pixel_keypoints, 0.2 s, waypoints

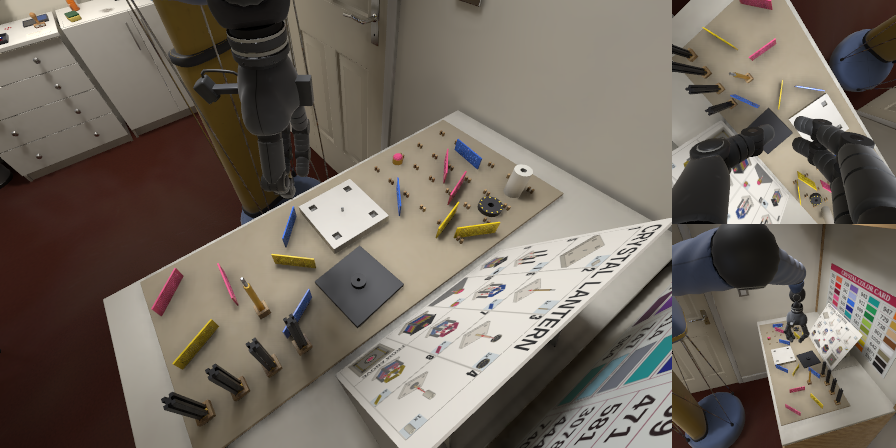R -70 -73 479, 5 60 80, 9 -80 60, 24, tips 0 -24 176, 15 22 178, -15 22 178. Base. Camera 1472, -7 -61 -79

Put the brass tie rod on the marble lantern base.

R420361500441478495437445501t500500500i500500500m500501500 B500500500
